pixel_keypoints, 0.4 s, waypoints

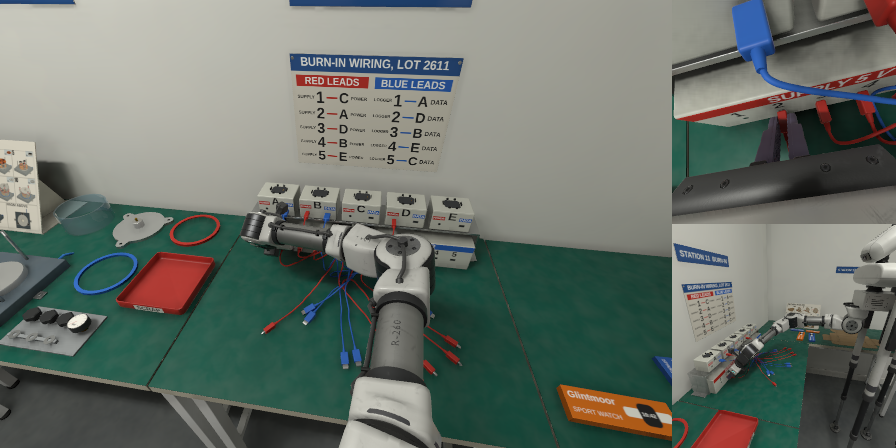R -160 65 901, 9 24 97, 99 10 -12, 11. Base. Head 7 39. Camera 658, 0 -78 -62

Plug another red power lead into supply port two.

R436517511445528509450528511
